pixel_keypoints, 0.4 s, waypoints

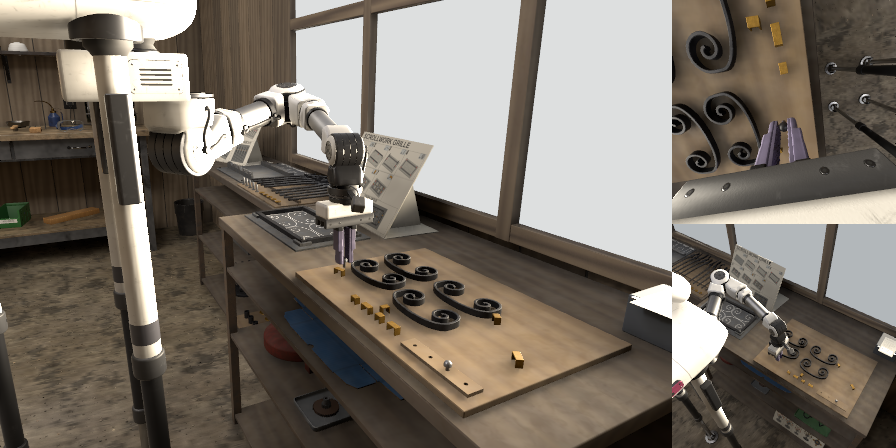R 17 69 1011, 0 96 27, -87 13 -48, 12. Base. Camera 434, 1 -96 -28

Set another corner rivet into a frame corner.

R495442634499515627492516634 B500500500
